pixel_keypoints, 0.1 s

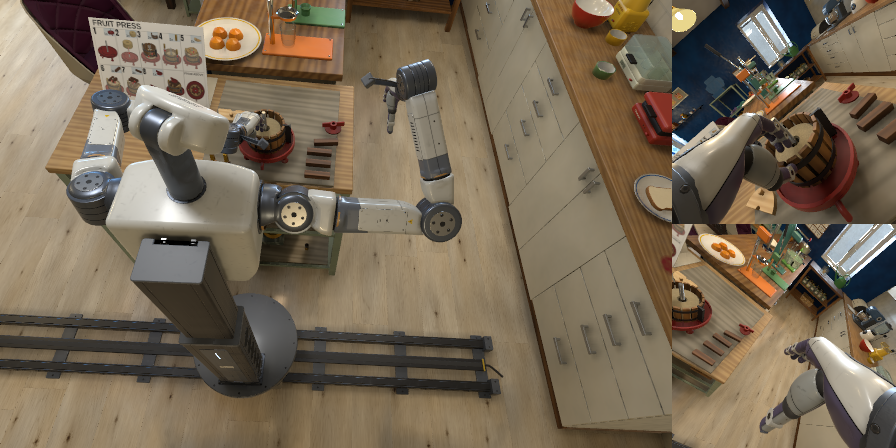R 145 -302 1055, -8 51 86, 1 -86 51, 96, tips 15 -12 123, 21 106 124, 4 106 125, -13 107 122, -28 104 102. L -270 -310 1330, 4 17 98, -25 96 -16, 25, tips 15 -27 124, 24 -67 125, 7 -67 125, -10 -40 66, -21 -39 59. Base. Camera 2023, 8 -51 -86

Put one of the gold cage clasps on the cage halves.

R561279500 L407331477414365478419344480t500500500i500500500m500500500r500500500l500501500 B500500500
